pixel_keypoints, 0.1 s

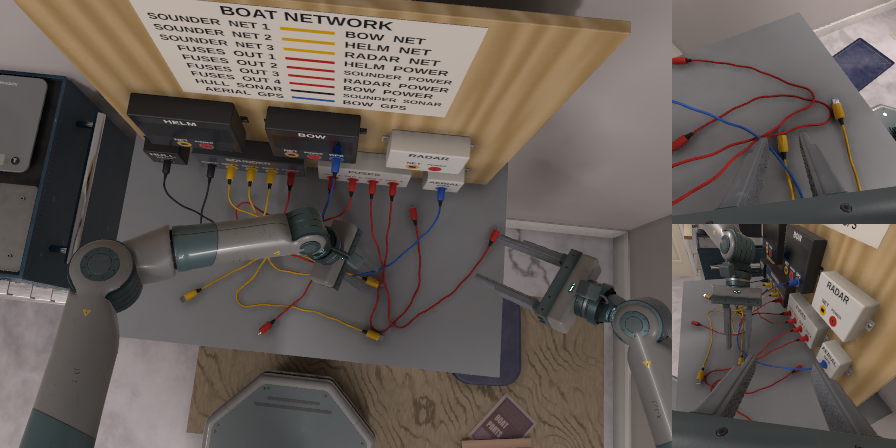R 292 67 1018, -68 -32 66, 55 -82 18, 75. L 67 116 1197, 48 40 78, -39 89 -22, 41. Base. Camera 1271, 0 -21 -98

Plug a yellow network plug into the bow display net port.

R718591500 L510554503530602501537575501 B500500500
